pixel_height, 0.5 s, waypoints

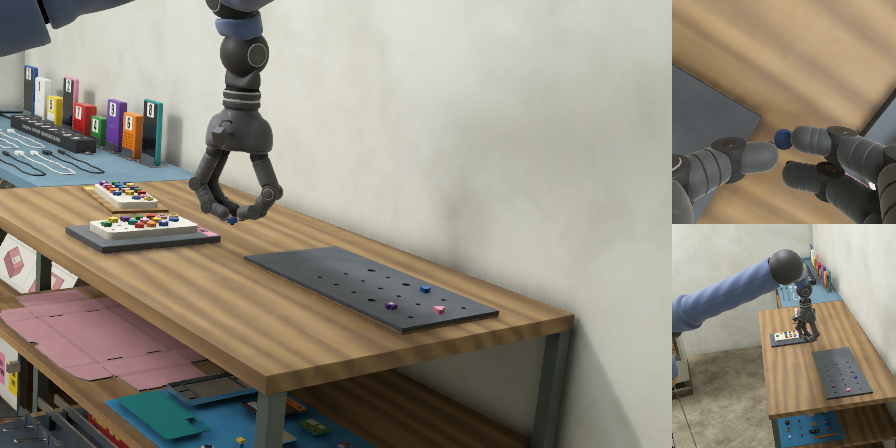R -131 362 1575, 1 100 1, -92 1 39, 6, tips 0 -16 159, 15 14 161, -15 10 159. Base. Camera 429, 2 22 97, 100 -9 0

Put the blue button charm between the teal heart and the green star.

R148204066501500501496t500502499i500497499m500501500 B500500500
